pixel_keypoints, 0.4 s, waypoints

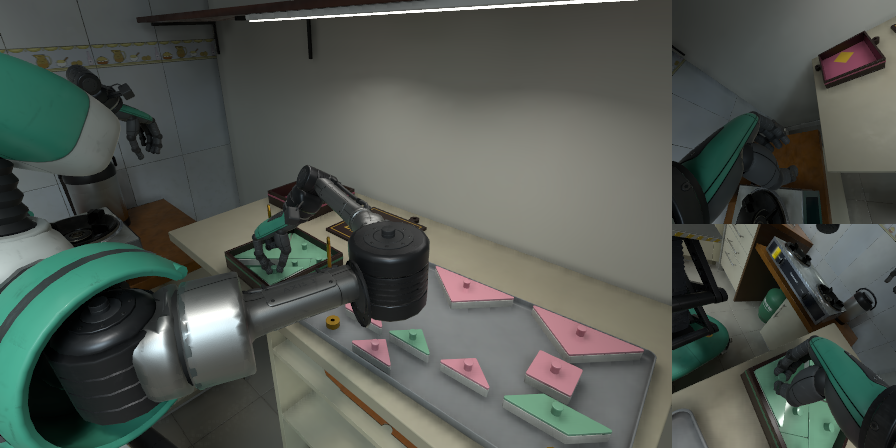R -134 93 847, 3 90 44, -97 -7 23, 5, tips 15 36 124, 24 56 126, 6 56 125, -10 43 58, -22 41 53. L -503 -194 1038, 4 89 46, -39 44 -81, 36, tips 15 -22 125, 21 -72 126, 4 -73 125, -12 -73 122, -27 -75 109. Base. Camera 529, -3 -89 -46

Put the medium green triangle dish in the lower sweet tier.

R433495505442569506435567504t501508498i499496499m500498499r499500500l500500500 L300322500303396497321385503t500500500m500500500r500500500l500500500 B500500500
